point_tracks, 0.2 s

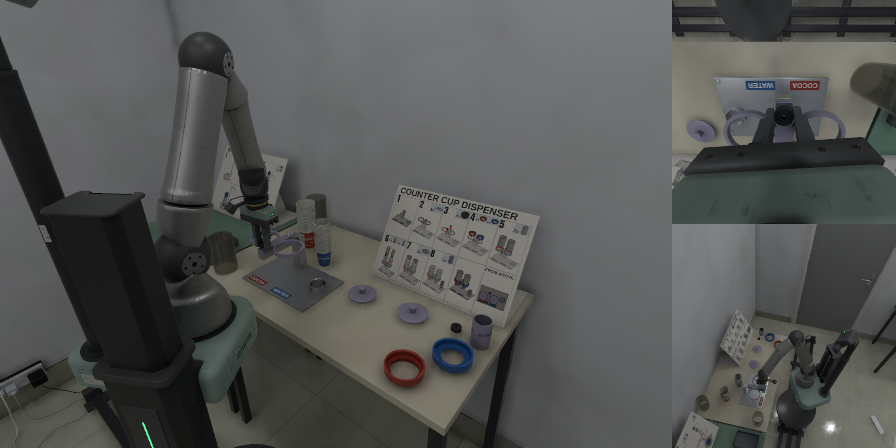R -217 57 1149, 5 90 43, -81 -22 55, 26. Base. Camera 700, -5 -90 -44
0: (256.4, 205.1, 1.097)
1: (267.5, 244.2, 1.137)
2: (256.7, 240.4, 1.162)
base: (0.000, 0.000, 0.000)

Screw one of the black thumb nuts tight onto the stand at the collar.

0: (256.5, 205.1, 1.097)
1: (264.4, 243.2, 1.143)
2: (259.8, 241.5, 1.155)
